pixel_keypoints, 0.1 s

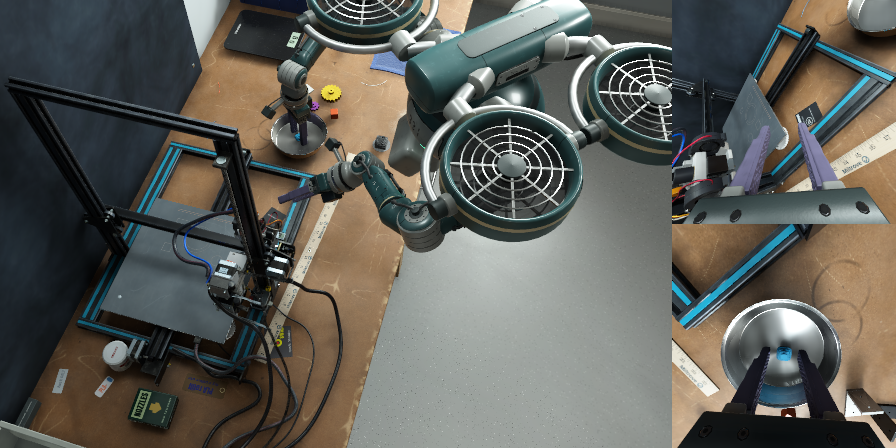R -99 -239 1822, 2 51 86, -54 -72 44, 40. L -107 -60 1601, -77 27 58, 58 -8 81, 40. Camera 1472, -2 -51 -86

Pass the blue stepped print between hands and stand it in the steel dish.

R458314491 L493437500
